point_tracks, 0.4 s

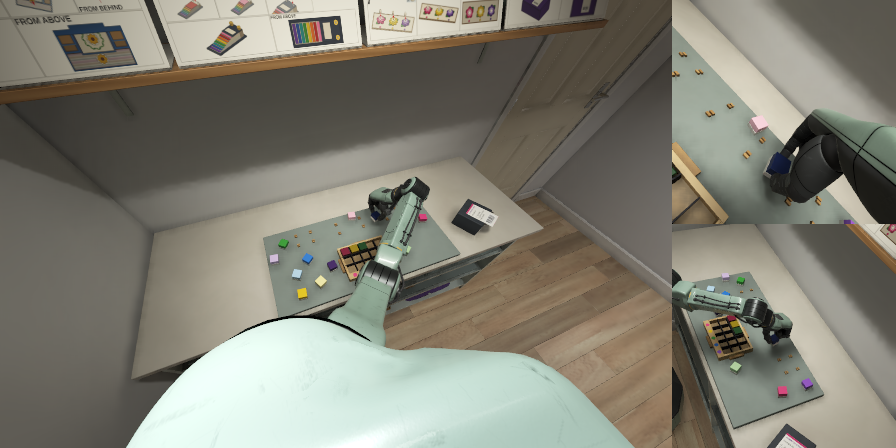R 176 -44 971, 1 60 80, -55 -66 51, 13, tips 20 33 148, 20 79 150, 8 52 85, -13 49 76. Base. Camera 826, 0 -61 -79
0: (379.9, 193.3, 0.875)
1: (378.1, 215.4, 0.962)
2: (373.2, 210.4, 0.979)
3: (0.020, 0.033, 0.148)
4: (0.020, 0.079, 0.150)
5: (0.008, 0.052, 0.085)
6: (-0.013, 0.049, 0.076)
base: (0.000, 0.000, 0.000)

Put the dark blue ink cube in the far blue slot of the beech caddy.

0: (378.5, 200.7, 0.828)
1: (375.6, 222.4, 0.918)
2: (373.0, 219.0, 0.929)
3: (0.021, 0.046, 0.145)
4: (0.022, 0.067, 0.147)
5: (0.009, 0.052, 0.079)
6: (-0.013, 0.050, 0.071)
